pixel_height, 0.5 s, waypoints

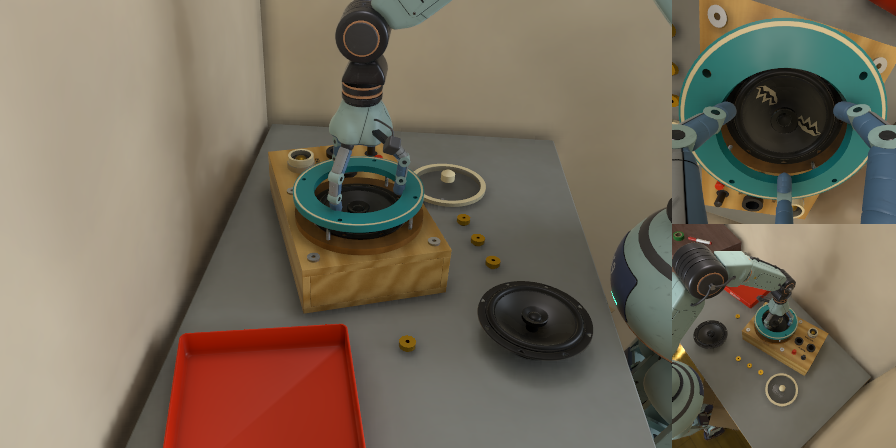R 39 539 874, 0 100 0, -100 0 5, 112, tips 0 -63 147, 56 33 147, -55 32 147. Base. Camera 688, 0 58 82, 100 -1 0

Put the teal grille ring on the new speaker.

R358174169500500500530t500473492i534517485m461522481 B500500500
